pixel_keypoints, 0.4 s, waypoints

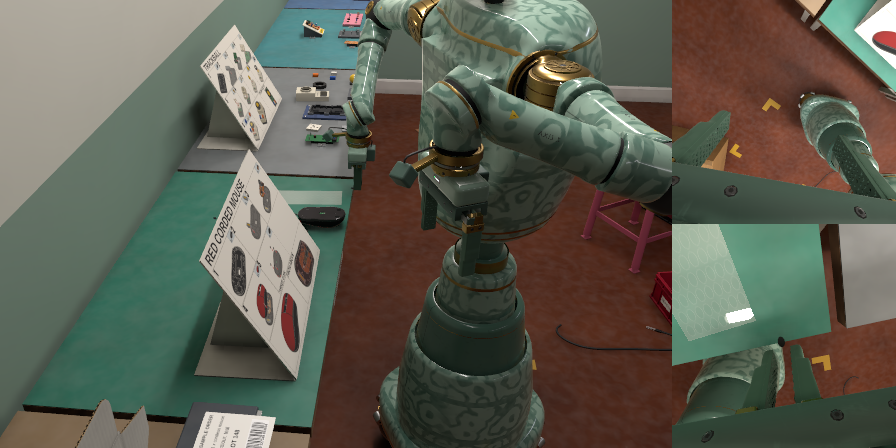R 60 -111 1836, 0 84 54, 10 -54 84, 16. L 156 27 940, 0 85 53, -31 -51 80, 110. Base. Camera 903, -1 -85 -53

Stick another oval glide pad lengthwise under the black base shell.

R521382502 L617414500 B500500500
